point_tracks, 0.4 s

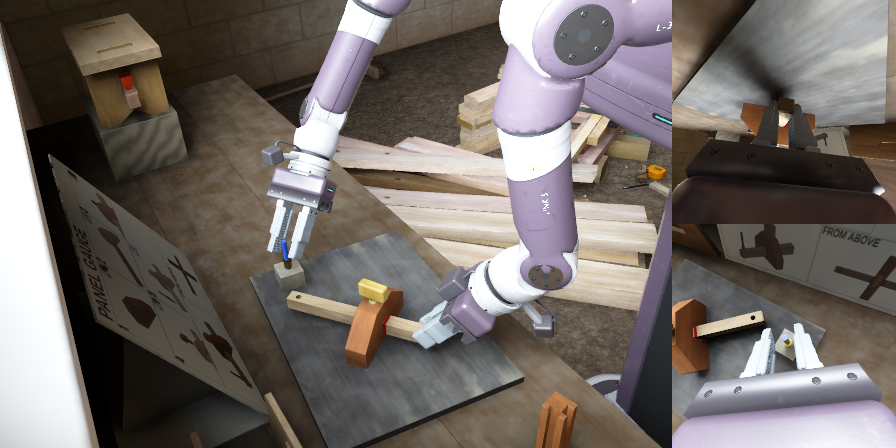R -80 39 984, -27 96 -1, -87 -24 44, 29. L 130 149 863, -51 51 69, -43 55 -72, 19. Base. Camera 676, -9 -81 -58
0: (305.3, 175.3, 0.985)
1: (298.0, 251.5, 0.973)
2: (272.4, 243.7, 0.994)
10: (485.8, 292.8, 0.780)
11: (423.1, 339.0, 0.849)
12: (431.9, 320.3, 0.877)
base: (0.000, 0.000, 0.000)

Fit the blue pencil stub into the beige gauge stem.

0: (304.8, 174.8, 0.985)
1: (290.0, 248.7, 0.979)
2: (279.5, 245.5, 0.988)
10: (486.2, 292.8, 0.779)
11: (425.2, 334.0, 0.856)
12: (429.7, 324.3, 0.870)
